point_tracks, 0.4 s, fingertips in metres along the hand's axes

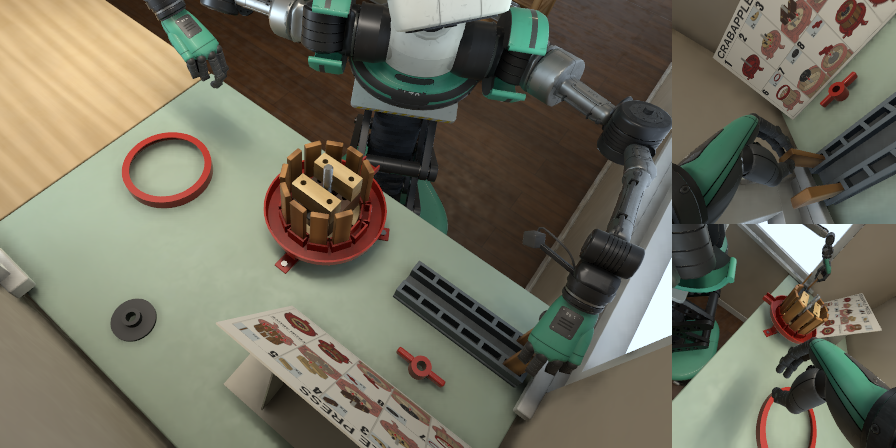R -263 -311 969, -6 50 87, 77 58 -28, 21, tips 15 28 124, 23 64 125, 6 65 126, -10 40 66, -22 39 60. L 334 220 777, 11 60 79, 65 -65 41, 7, tips 15 -35 124, 24 -57 125, 7 -57 125, -10 -40 63, -21 -39 57. Base. Camera 895, 6 -49 -87
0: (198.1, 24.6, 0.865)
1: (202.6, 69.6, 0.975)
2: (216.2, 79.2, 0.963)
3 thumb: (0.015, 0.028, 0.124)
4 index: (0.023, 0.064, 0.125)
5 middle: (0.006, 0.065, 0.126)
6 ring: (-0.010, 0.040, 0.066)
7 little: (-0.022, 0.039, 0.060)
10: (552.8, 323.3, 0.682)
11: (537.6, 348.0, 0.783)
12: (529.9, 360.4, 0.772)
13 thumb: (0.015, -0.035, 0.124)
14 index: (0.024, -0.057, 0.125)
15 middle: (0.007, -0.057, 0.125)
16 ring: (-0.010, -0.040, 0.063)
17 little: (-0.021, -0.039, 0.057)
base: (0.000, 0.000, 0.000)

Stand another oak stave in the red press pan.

0: (198.1, 24.5, 0.865)
1: (202.6, 69.5, 0.975)
2: (216.2, 79.1, 0.963)
3 thumb: (0.015, 0.029, 0.124)
4 index: (0.024, 0.065, 0.126)
7 little: (-0.021, 0.039, 0.060)
10: (556.3, 308.5, 0.658)
11: (539.1, 337.9, 0.757)
12: (533.2, 347.0, 0.749)
13 thumb: (0.016, -0.049, 0.119)
14 index: (0.022, -0.048, 0.122)
15 middle: (0.005, -0.049, 0.122)
16 ring: (-0.010, -0.040, 0.058)
17 little: (-0.021, -0.039, 0.054)
